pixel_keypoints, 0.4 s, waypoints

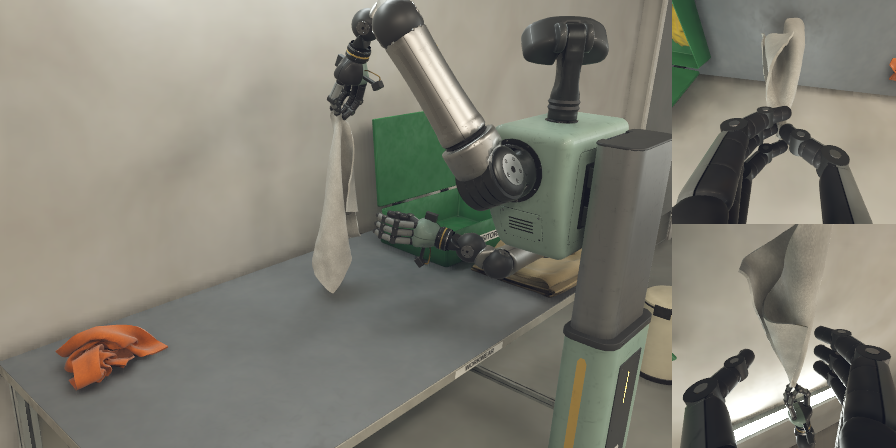R 136 -12 1769, -89 -31 33, -43 30 -85, 69, tips 0 -44 145, 23 43 147, 0 43 147, -23 43 147. L 8 -293 1709, -29 78 56, -68 25 -69, 0, tips 0 4 142, 23 -1 143, 0 -14 148, -23 -1 144. Base. Camera 814, 2 -94 -34

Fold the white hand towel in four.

R591513500555484502542500498t500500500i500500500m500500500r500500500 L516266500500329501504329498t500491495i500501500m500514495r500500500 B500500500
